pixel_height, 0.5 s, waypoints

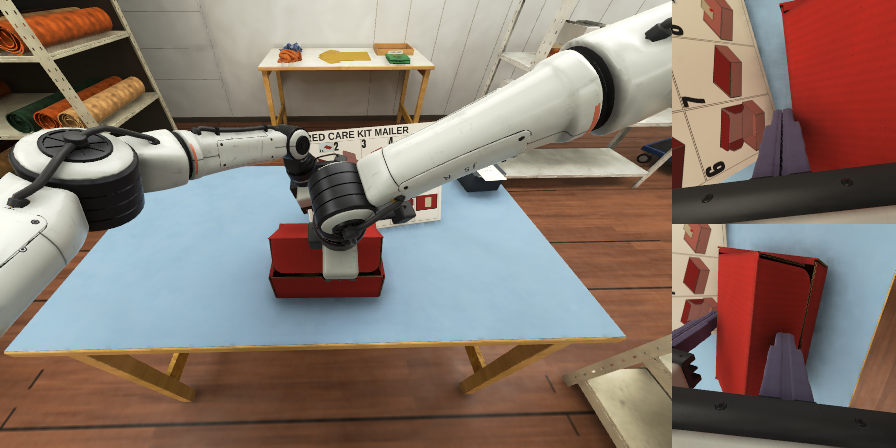R 4 403 298, -1 92 39, 2 39 -92, 0. L -22 478 476, 26 96 12, 4 11 -99, 0. Base. Head 0 46. Camera 567, 0 72 70, 100 0 0

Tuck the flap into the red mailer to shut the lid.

R336257157502500501503 L327221088499500500505 B500500500
